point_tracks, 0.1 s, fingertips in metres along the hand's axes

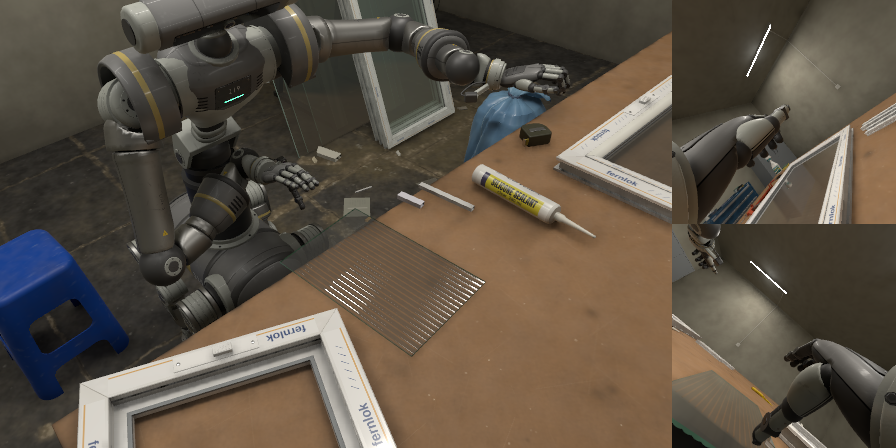R -63 -64 1175, 65 74 -15, 31 -44 -84, 81, tips 13 -10 103, 18 89 104, 3 90 105, -11 90 102, -24 88 86. L 451 -253 1120, 72 67 19, -57 40 72, 0, tips 54 -80 67, 19 -67 88, 4 -71 93, -11 -66 89, -27 -58 77. Camera 1621, -6 -75 -66
0: (271.7, 154.4, 1.192)
1: (300.5, 204.7, 1.217)
2: (312.7, 182.4, 1.132)
3 thumb: (0.013, -0.010, 0.103)
4 index: (0.018, 0.089, 0.104)
5 middle: (0.003, 0.090, 0.105)
6 ring: (-0.011, 0.090, 0.102)
7 little: (-0.024, 0.088, 0.086)
10: (512.9, 60.4, 1.097)
11: (546.2, 104.8, 1.127)
12: (554.4, 99.4, 1.112)
13 thumb: (0.054, -0.080, 0.067)
14 index: (0.019, -0.067, 0.088)
15 middle: (0.004, -0.071, 0.093)
16 ring: (-0.011, -0.066, 0.089)
17 little: (-0.027, -0.058, 0.077)

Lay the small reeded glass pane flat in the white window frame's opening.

0: (272.9, 163.7, 1.209)
1: (302.0, 212.6, 1.232)
2: (313.2, 191.3, 1.149)
3 thumb: (0.013, -0.005, 0.104)
4 index: (0.018, 0.083, 0.105)
5 middle: (0.003, 0.083, 0.105)
6 ring: (-0.011, 0.084, 0.102)
7 little: (-0.024, 0.084, 0.088)
10: (512.9, 60.5, 1.097)
11: (546.3, 104.9, 1.127)
12: (554.4, 99.5, 1.113)
13 thumb: (0.053, -0.081, 0.067)
14 index: (0.019, -0.068, 0.089)
